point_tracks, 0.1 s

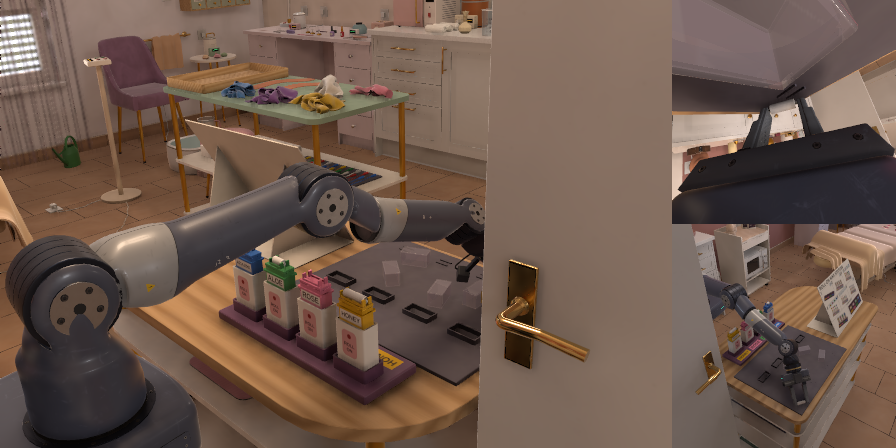R 396 124 1288, 76 57 30, -8 -37 92, 40. Base. Camera 647, -5 -92 -38
0: (501.3, 252.9, 1.252)
1: (551.1, 296.2, 1.261)
2: (539.4, 281.6, 1.316)
base: (0.000, 0.000, 0.000)

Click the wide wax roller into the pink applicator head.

0: (501.0, 253.2, 1.253)
1: (550.9, 295.8, 1.263)
2: (539.8, 281.9, 1.315)
